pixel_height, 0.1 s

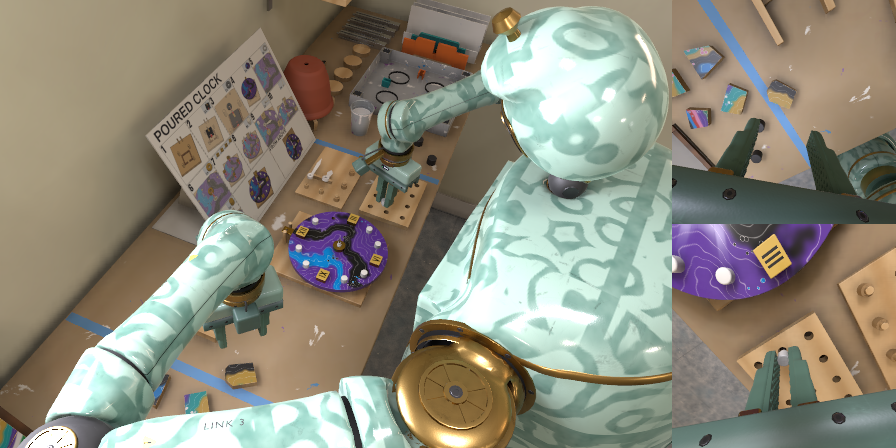R 175 807 793, 1 100 0, -74 0 68, 11. L -80 710 399, -1 100 0, 92 1 39, 50. Base. Camera 867, 6 75 66, 100 -9 0

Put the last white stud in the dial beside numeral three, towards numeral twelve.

R368195083500500500496 L241332157 B500500500
